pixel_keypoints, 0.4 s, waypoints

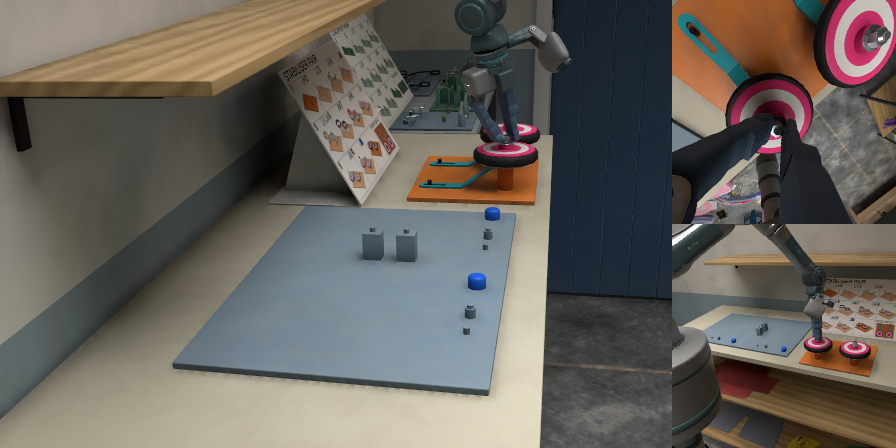R 337 -174 1651, 29 87 39, 90 -39 19, 15. Base. Camera 536, -5 -94 -34

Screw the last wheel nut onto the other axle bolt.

R659276513667368502676366491 B500500500
